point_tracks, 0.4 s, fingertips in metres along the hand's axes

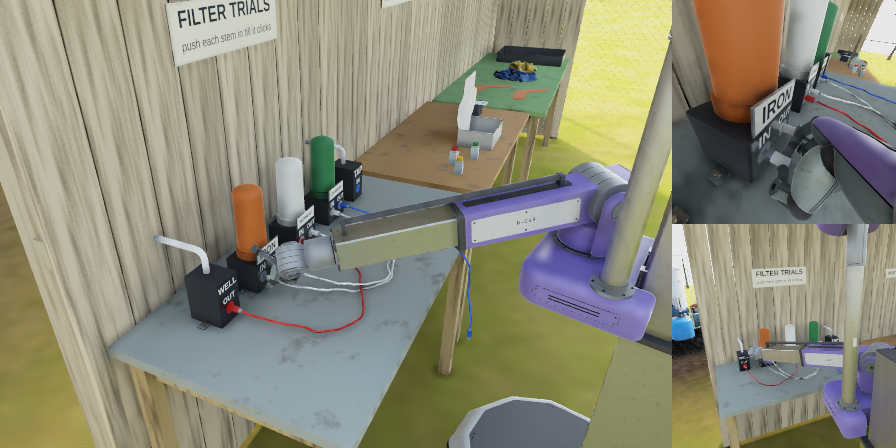R -171 160 1380, -46 69 56, 32 -46 83, 0, tips 18 36 103, 20 61 105, 7 32 70, -8 28 63, -18 30 55. Base. Camera 837, -1 -88 -48
0: (290.2, 252.8, 1.313)
1: (270.4, 283.7, 1.372)
2: (273.6, 279.7, 1.388)
3 thumb: (0.018, 0.036, 0.103)
4 index: (0.020, 0.061, 0.105)
5 middle: (0.007, 0.032, 0.070)
6 ring: (-0.008, 0.028, 0.063)
7 little: (-0.018, 0.030, 0.055)
base: (0.000, 0.000, 0.000)

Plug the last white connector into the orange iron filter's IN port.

0: (285.9, 252.7, 1.314)
1: (266.6, 283.4, 1.375)
2: (270.0, 279.2, 1.391)
3 thumb: (0.022, 0.054, 0.093)
4 index: (0.024, 0.040, 0.088)
5 middle: (0.007, 0.033, 0.069)
6 ring: (-0.008, 0.028, 0.062)
7 little: (-0.017, 0.031, 0.057)
